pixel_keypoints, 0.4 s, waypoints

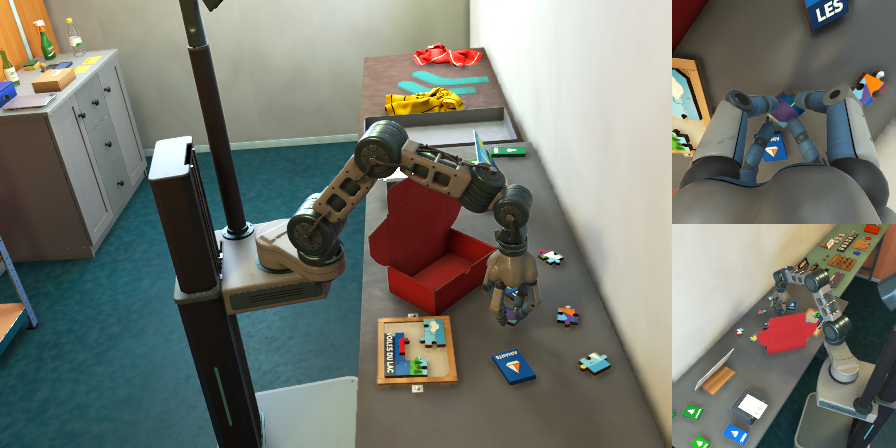R 384 188 1475, 11 85 51, 74 27 -61, 24, tips 0 -23 158, 32 0 157, 0 21 157, -32 0 157. Base. Camera 1022, -11 -85 -52

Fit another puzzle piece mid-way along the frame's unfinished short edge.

R643551497636618489650618505t500506498i492500497m500492496r508500497
